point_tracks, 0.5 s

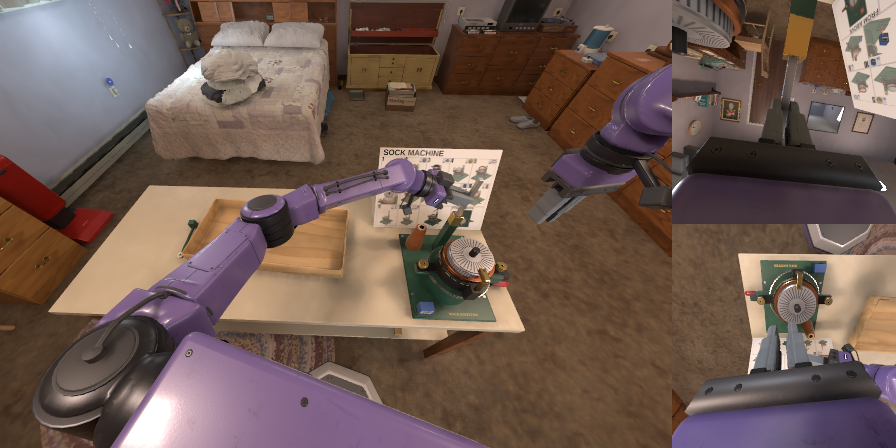R 397 -19 429, 0 61 79, -99 12 -10, 14. L 355 -71 617, 94 23 24, 4 -79 61, 11. Base. Head 18 52. Camera 1477, 0 -61 -79
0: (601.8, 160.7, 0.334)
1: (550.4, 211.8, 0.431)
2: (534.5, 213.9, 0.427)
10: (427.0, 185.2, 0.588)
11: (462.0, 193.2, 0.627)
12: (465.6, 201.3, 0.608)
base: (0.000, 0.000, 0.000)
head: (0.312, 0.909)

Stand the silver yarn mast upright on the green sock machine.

0: (601.5, 160.6, 0.334)
1: (550.2, 211.7, 0.431)
2: (534.3, 213.8, 0.427)
10: (423.5, 193.0, 0.611)
11: (457.9, 201.8, 0.646)
12: (460.0, 206.9, 0.634)
base: (0.000, 0.000, 0.001)
